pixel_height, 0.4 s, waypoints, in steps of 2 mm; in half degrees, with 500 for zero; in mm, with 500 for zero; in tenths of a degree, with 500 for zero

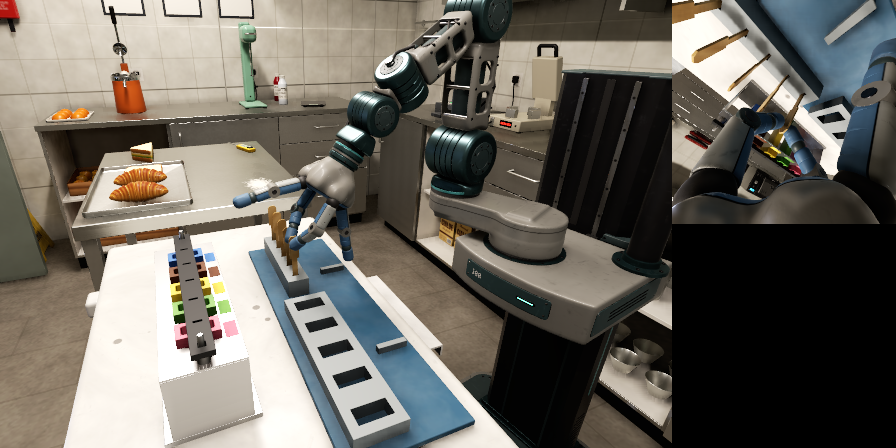R -74 324 653, -53 81 -24, 41 0 -91, 6, tips 0 -12 158, 124 0 138, 0 13 158, -124 0 138. Base. Camera 1297, 0 41 91, 100 0 0

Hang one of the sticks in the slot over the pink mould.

R294233491500500500495t500504499i499500501m500493498r500500501 B500500500
